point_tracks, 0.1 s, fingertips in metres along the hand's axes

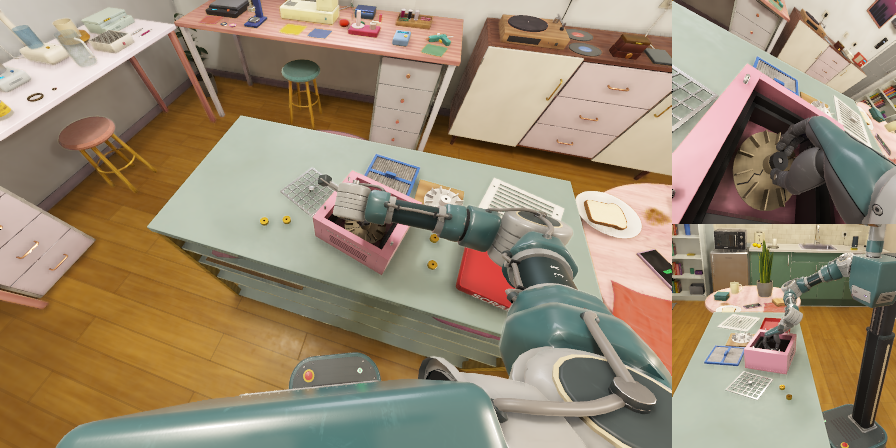R 91 -17 717, -2 52 85, 69 -61 39, 26, tips 15 26 125, 24 67 125, 7 67 125, -10 40 66, -21 40 59. Base. Head -5 58. Camera 666, 0 -53 -85
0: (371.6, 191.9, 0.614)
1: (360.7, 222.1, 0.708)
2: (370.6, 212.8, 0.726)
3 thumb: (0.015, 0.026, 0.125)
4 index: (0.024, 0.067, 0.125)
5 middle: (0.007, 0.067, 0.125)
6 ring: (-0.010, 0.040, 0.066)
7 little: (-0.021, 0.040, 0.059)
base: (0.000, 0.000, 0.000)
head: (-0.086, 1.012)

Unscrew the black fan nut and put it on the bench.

0: (371.7, 192.2, 0.616)
1: (361.3, 222.0, 0.710)
2: (370.3, 213.4, 0.726)
3 thumb: (0.015, 0.025, 0.125)
4 index: (0.024, 0.062, 0.125)
5 middle: (0.007, 0.062, 0.125)
6 ring: (-0.010, 0.041, 0.066)
7 little: (-0.022, 0.040, 0.058)
head: (-0.084, 1.009)
